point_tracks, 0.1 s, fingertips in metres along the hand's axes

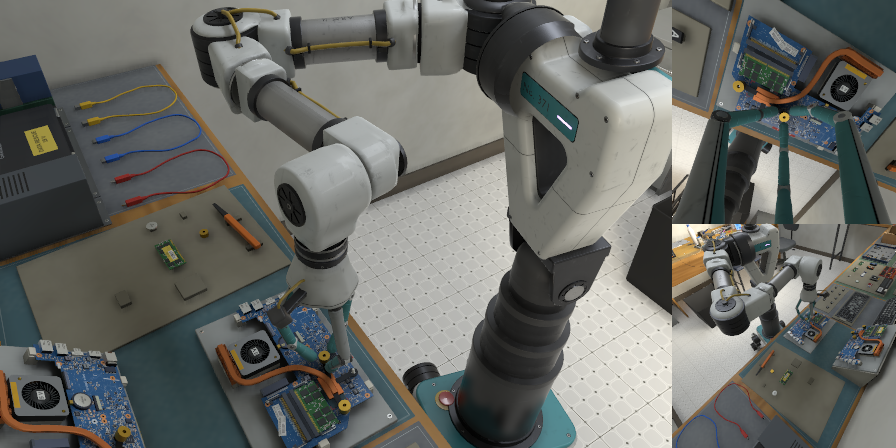R -16 180 766, 0 74 68, -44 -60 66, 21, tips 0 -17 199, 15 8 199, -15 8 200. Base. Camera 694, 0 -74 -68
0: (321.8, 297.7, 0.685)
1: (330.0, 365.4, 0.752)
2: (317.3, 342.9, 0.779)
3 thumb: (0.000, -0.017, 0.199)
4 index: (0.015, 0.008, 0.199)
5 middle: (-0.015, 0.008, 0.200)
base: (0.000, 0.000, 0.000)

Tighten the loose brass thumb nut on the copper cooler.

0: (321.7, 297.6, 0.685)
1: (329.1, 364.0, 0.754)
2: (318.1, 344.2, 0.778)
3 thumb: (0.000, -0.013, 0.199)
4 index: (0.011, 0.006, 0.199)
5 middle: (-0.009, 0.006, 0.200)
